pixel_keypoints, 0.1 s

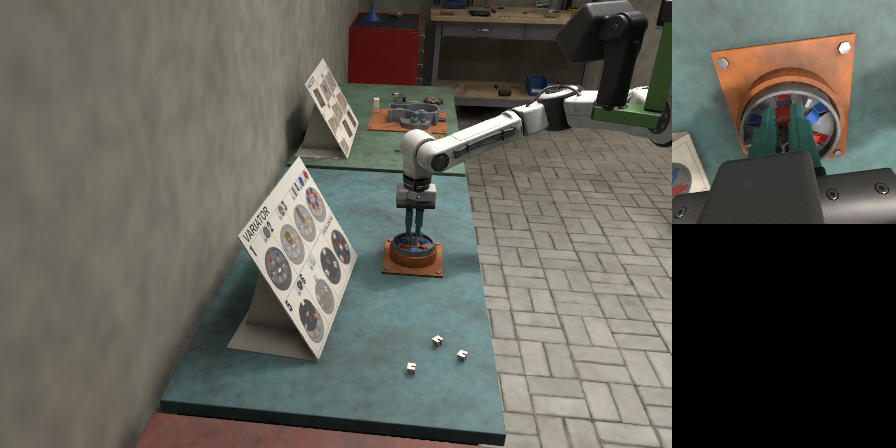R 197 17 1572, -1 89 46, 100 4 -5, 13. Base. Camera 799, 1 -89 -46

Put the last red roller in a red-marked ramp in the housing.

R579445500572509500580510501 B500500500
